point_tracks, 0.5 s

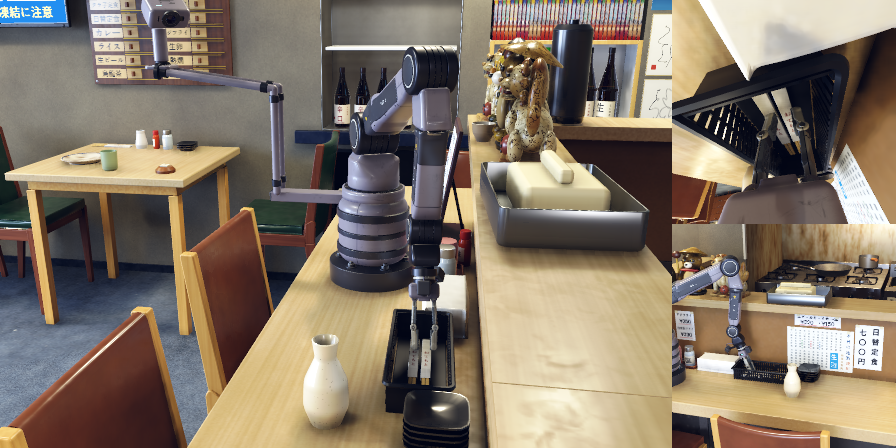R 159 209 1182, -1 100 -8, 99 0 -16, 19. Camera 1319, -1 -96 -29
0: (423.3, 272.4, 1.191)
1: (412.4, 338.9, 1.185)
2: (434.4, 339.5, 1.179)

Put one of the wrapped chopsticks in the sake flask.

0: (417.2, 272.7, 1.192)
1: (406.4, 339.2, 1.187)
2: (428.3, 339.7, 1.180)
